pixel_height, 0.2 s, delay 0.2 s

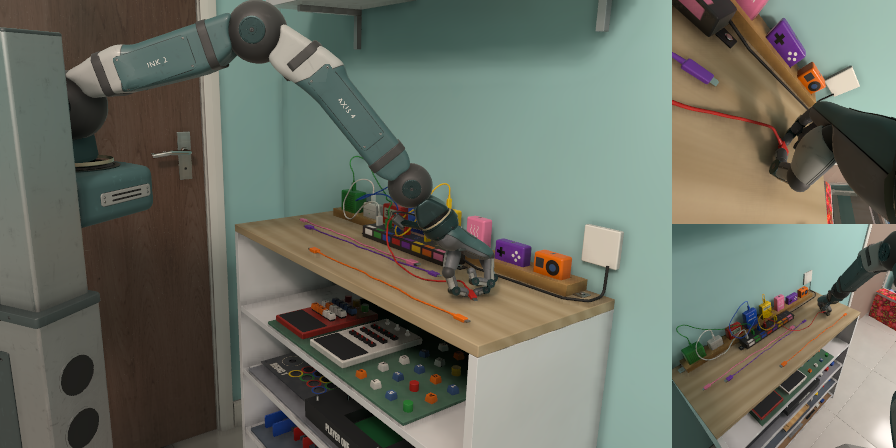R 246 376 970, 6 97 -22, 97 0 24, 2, tips 18 34 106, 18 58 108, 6 44 69. Base. Camera 376, 0 24 97, 100 -1 0

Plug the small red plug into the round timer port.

R472293009500500500499t501507497i501493497m500500496 B500500500
